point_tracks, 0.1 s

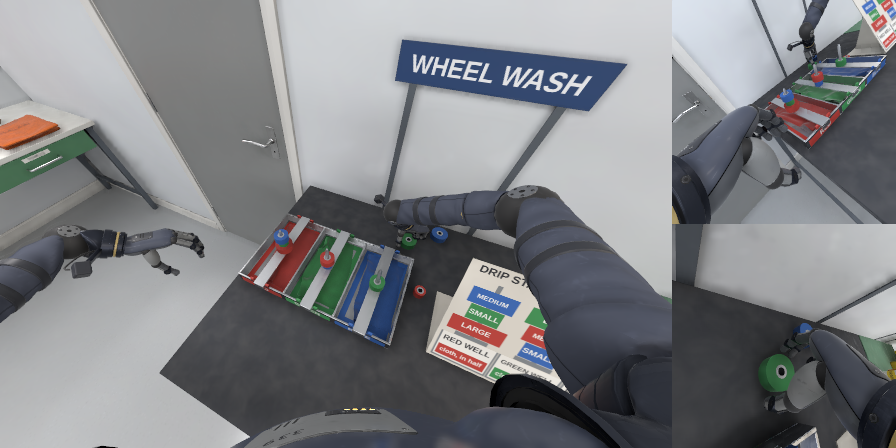R 265 55 850, 5 70 71, 86 -39 33, 74, tips 15 2 125, 23 91 126, 6 91 125, -10 40 66, -22 39 59. L -402 103 628, 35 64 68, -75 63 -20, 60, tips 15 -9 124, 21 -84 125, 4 -84 125, -13 -84 122, -27 -86 109. Base. Head -8 50. Camera 714, 0 -64 -77
0: (413.7, 213.9, 0.765)
1: (397.5, 243.3, 0.835)
2: (417.0, 232.7, 0.866)
3: (0.015, 0.002, 0.125)
4: (0.023, 0.091, 0.126)
5: (0.006, 0.091, 0.125)
6: (-0.010, 0.040, 0.066)
7: (-0.022, 0.039, 0.059)
10: (146.3, 234.0, 0.547)
11: (173.2, 271.0, 0.620)
12: (199.3, 251.4, 0.636)
13: (0.015, -0.009, 0.124)
14: (0.021, -0.084, 0.125)
15: (0.004, -0.084, 0.125)
16: (-0.013, -0.084, 0.122)
17: (-0.027, -0.086, 0.109)
base: (0.000, 0.000, 0.000)
head: (-0.138, 0.873)

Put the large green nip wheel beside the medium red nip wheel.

0: (413.2, 215.1, 0.770)
1: (397.1, 244.2, 0.840)
2: (416.5, 233.7, 0.871)
7: (-0.021, 0.039, 0.059)
10: (146.3, 234.0, 0.547)
11: (173.3, 271.0, 0.620)
12: (199.3, 251.5, 0.636)
